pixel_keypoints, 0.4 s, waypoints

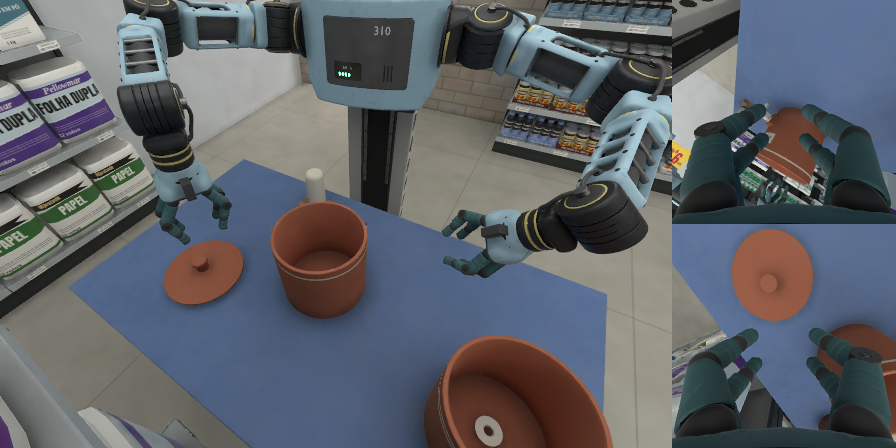R -254 1 574, 0 74 67, 83 -38 41, 52, tips 19 -34 131, 19 34 131, -19 34 131, -19 -34 131. L 223 43 560, -44 23 87, -6 96 -28, 36, tips 19 26 131, 19 -26 131, -19 -26 131, -19 26 131. Base. Camera 596, -5 -69 -72

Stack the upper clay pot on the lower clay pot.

R329463644334534645372516623t500500501i500500500m500501499r500499500 L757524230685617234684574279t500499500i500500500m500500500r500500500 B500500500
